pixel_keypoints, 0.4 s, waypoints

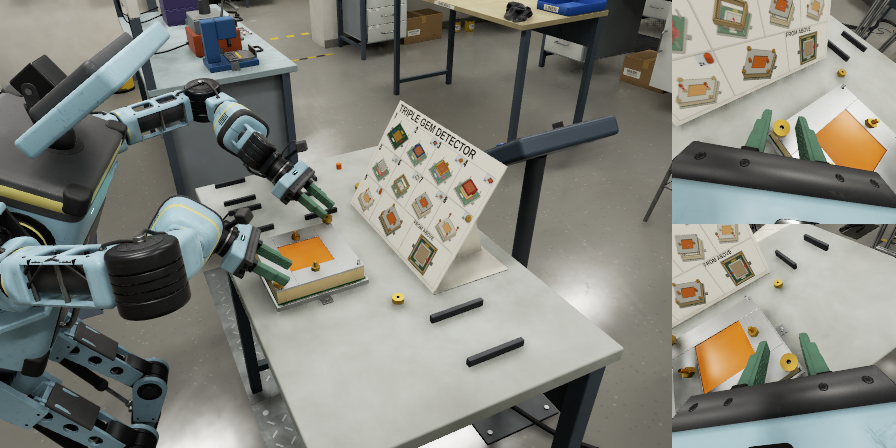R -104 94 1076, 83 48 29, -2 54 -84, 42. L -26 -37 1271, 77 64 4, -39 52 -76, 34. Base. Camera 749, -5 -84 -54

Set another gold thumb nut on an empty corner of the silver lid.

R474543479520561497528589497 L449426500
